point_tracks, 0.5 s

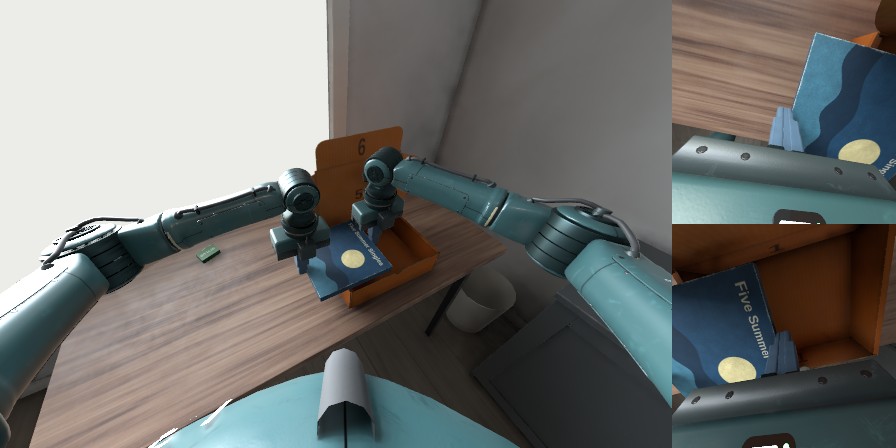R 96 37 606, 2 71 70, 90 -31 29, 0. L -77 99 542, -7 75 66, 89 -25 37, 0. Base. Camera 547, 0 -74 -67
0: (377.8, 201.1, 0.521)
1: (369.2, 238.9, 0.603)
2: (376.0, 236.3, 0.609)
10: (299.4, 227.9, 0.463)
11: (305.2, 265.2, 0.546)
12: (296.9, 267.9, 0.538)
base: (0.000, 0.000, 0.000)

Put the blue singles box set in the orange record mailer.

0: (411.8, 189.5, 0.555)
1: (398.3, 227.2, 0.634)
2: (404.3, 225.0, 0.641)
10: (348.9, 210.8, 0.498)
11: (348.5, 247.2, 0.583)
12: (341.3, 249.7, 0.576)
